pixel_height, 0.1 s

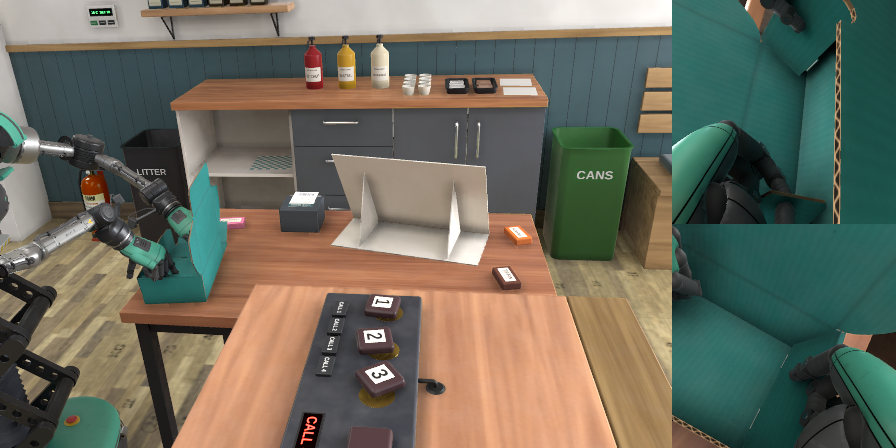R -491 748 1321, -14 96 25, 99 13 5, 71, tips 15 -12 123, 15 106 124, 6 43 73, -10 40 66, -21 39 60. L -408 781 1501, 48 88 7, -49 21 85, 0, tips 17 -35 107, 20 -48 108, 6 -46 61, -10 -43 56, -22 -42 51. Base. Camera 814, -2 43 90, 100 5 0

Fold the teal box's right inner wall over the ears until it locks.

R154281051501501504501t501500500i500500500m500501501r500500500l500500500 L203257017500500502500t503486489i505518484m500501502r500500500l501500500 B500500500
